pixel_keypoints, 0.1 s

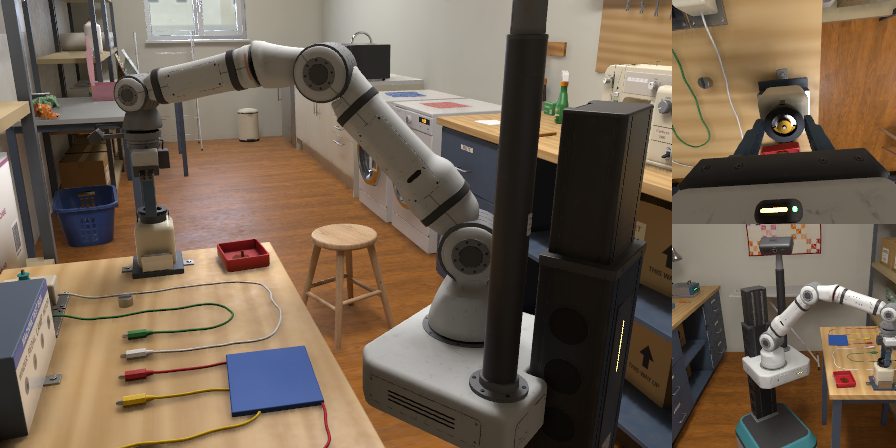R -372 -36 1235, 2 95 30, -28 -28 92, 57. Base. Camera 474, -1 -95 -31

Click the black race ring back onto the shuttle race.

R309386501315479505315468496
